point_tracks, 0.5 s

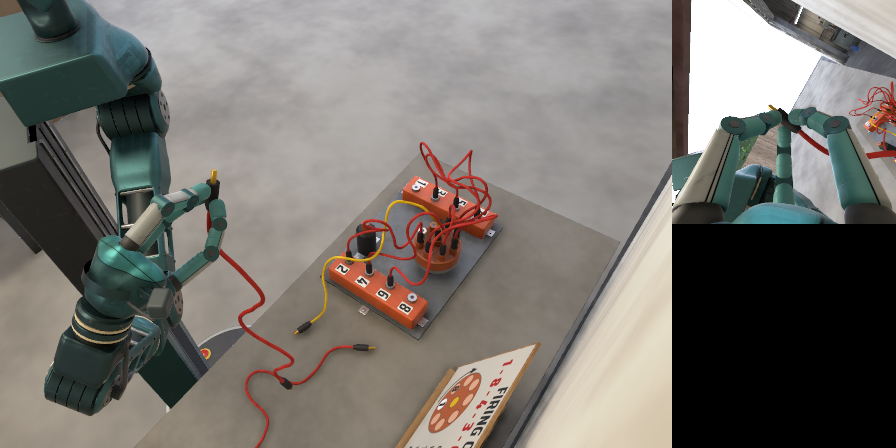R -155 -27 601, 59 -73 34, 10 49 87, 11, tips 0 -12 152, 13 8 152, -12 7 151. Base. Camera 1180, -8 -64 -77
0: (126.9, 278.8, 0.560)
1: (197.6, 192.9, 0.588)
2: (206.2, 206.9, 0.615)
3: (0.000, -0.012, 0.152)
4: (0.013, 0.008, 0.152)
5: (-0.012, 0.007, 0.151)
base: (0.000, 0.000, 0.000)

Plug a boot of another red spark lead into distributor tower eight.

0: (126.8, 278.7, 0.560)
1: (199.1, 195.4, 0.593)
2: (204.6, 204.4, 0.610)
4: (0.002, 0.003, 0.146)
5: (-0.002, 0.002, 0.146)
